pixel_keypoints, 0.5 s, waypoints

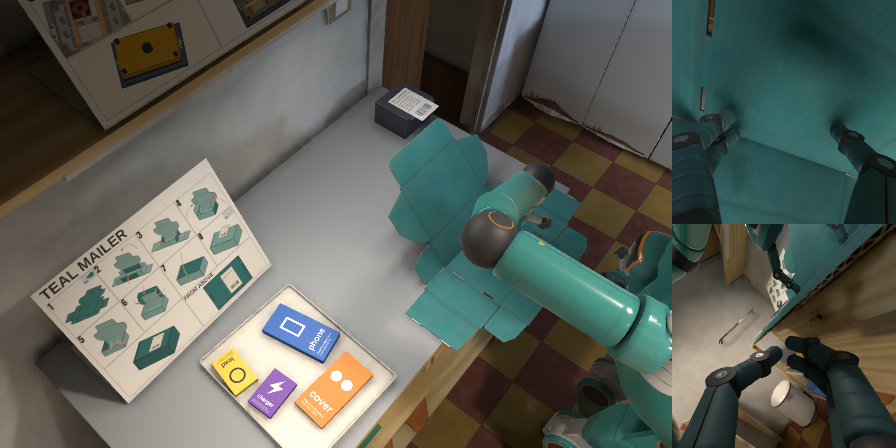R 552 146 1380, -99 8 -13, -14 -14 98, 3, tips 0 -10 144, 12 9 146, -12 10 146. L 372 37 1407, -14 53 84, -35 77 -54, 102, tips 0 60 145, 12 -59 146, -12 -58 147. Base. Camera 2008, -1 -60 -80

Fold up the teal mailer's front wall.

R762577512716586510710582515t500499501i500501501m500501501 L675486506650554509660501503t500494502i500500500m500500500 B500500500
